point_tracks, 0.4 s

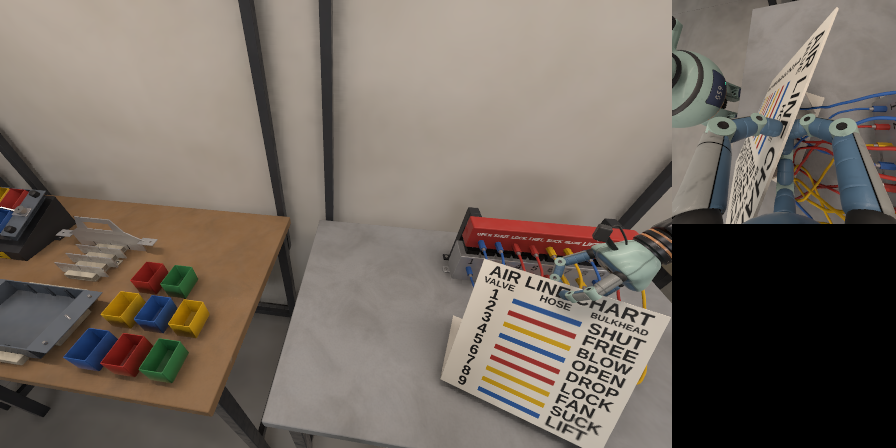R 441 140 539, -68 61 41, 44 -12 89, 0, tips 0 -10 133, 7 5 132, -4 4 132. Base. Camera 1566, 0 -75 -66
0: (627.1, 260.2, 0.489)
1: (560.4, 295.7, 0.530)
2: (557.4, 292.1, 0.548)
3: (0.000, -0.010, 0.133)
4: (0.007, 0.005, 0.132)
5: (-0.004, 0.004, 0.132)
base: (0.000, 0.000, 0.000)

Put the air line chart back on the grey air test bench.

0: (627.0, 265.8, 0.484)
1: (561.0, 302.7, 0.518)
2: (555.7, 296.1, 0.550)
3: (0.000, 0.009, 0.116)
4: (-0.015, -0.009, 0.109)
5: (0.018, -0.010, 0.107)
